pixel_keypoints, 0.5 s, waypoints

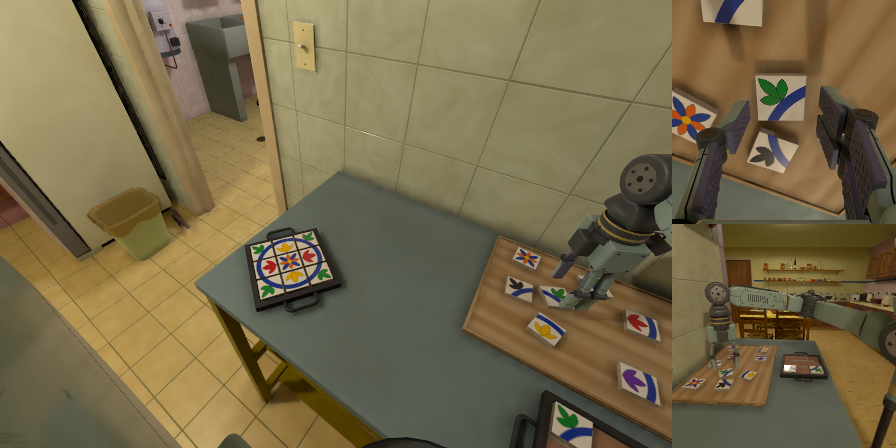R 446 120 561, 0 73 68, -12 68 -73, 58. Base. Head 34 43. Camera 528, 0 -73 -68

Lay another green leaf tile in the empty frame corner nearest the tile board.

R759541539715584519728621549 B499500500
